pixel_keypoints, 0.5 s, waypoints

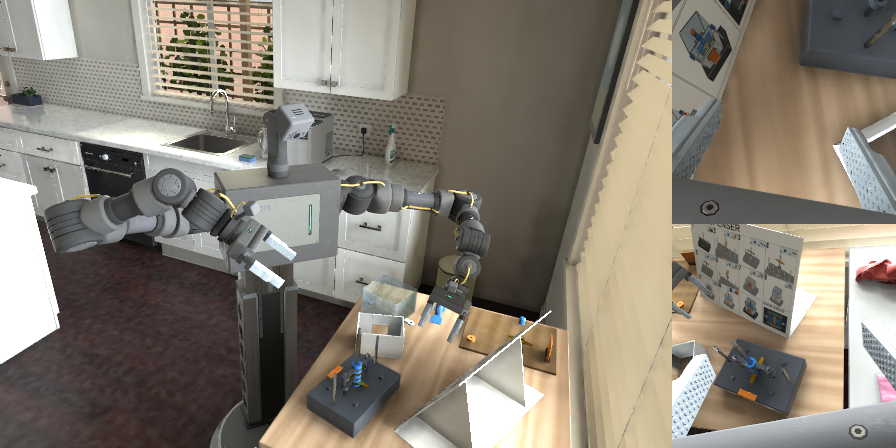R -115 94 1036, 79 60 16, -13 41 -90, 110. L 295 314 1396, -45 89 -8, -73 -32 60, 88. Base. Camera 1016, 4 -91 -42

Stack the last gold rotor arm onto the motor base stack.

R403514500 L663602561632643561665665567 B500500500
